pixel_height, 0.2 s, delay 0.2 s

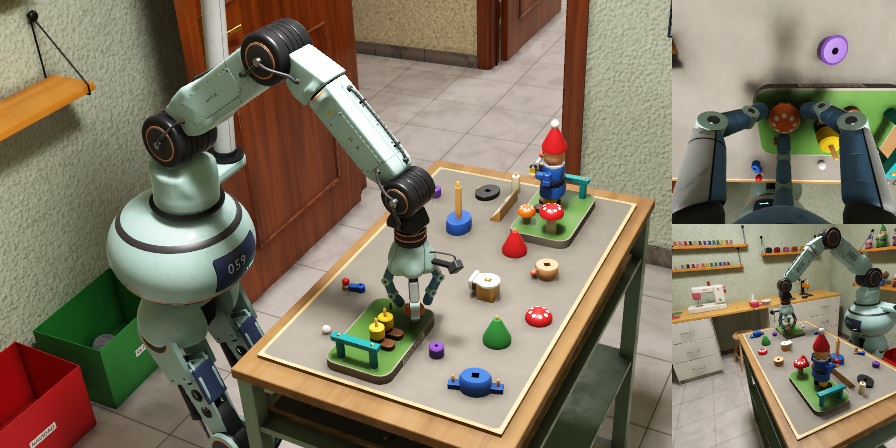R 56 1057 1431, 0 100 3, -88 1 -48, 42, tips 0 -29 146, 25 15 146, -26 14 146. Base. Camera 1126, -5 52 86, 100 9 0

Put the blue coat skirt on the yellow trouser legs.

R419265125500499500493t500504500i497498500m504498500 B500500500
